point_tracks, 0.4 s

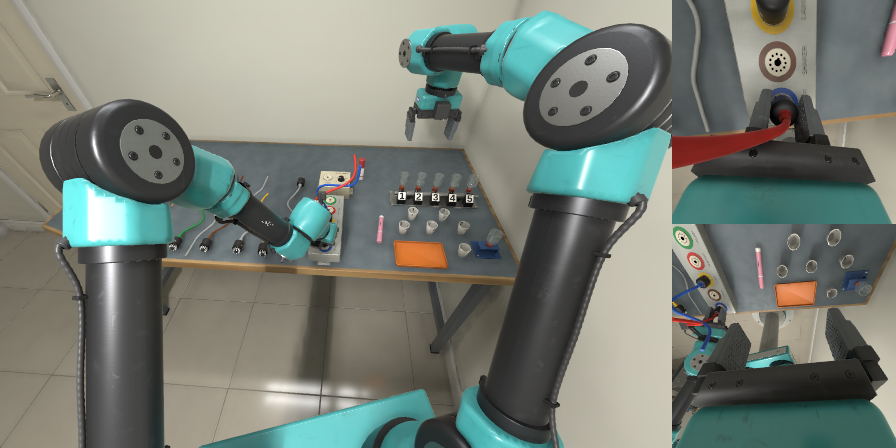R 242 -237 700, 0 69 72, 100 -3 3, 94. L -35 43 821, 15 30 94, 95 22 -22, 31. Camera 1502, 0 -69 -72
0: (441.2, 82.7, 0.613)
1: (406.3, 132.3, 0.699)
2: (449.6, 131.5, 0.702)
10: (315.1, 225.5, 0.708)
11: (331.4, 238.9, 0.816)
12: (315.8, 235.1, 0.827)

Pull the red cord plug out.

0: (441.2, 82.7, 0.613)
1: (406.3, 132.2, 0.699)
2: (449.7, 131.4, 0.702)
10: (314.8, 219.9, 0.693)
11: (326.6, 233.2, 0.804)
12: (320.3, 231.7, 0.808)
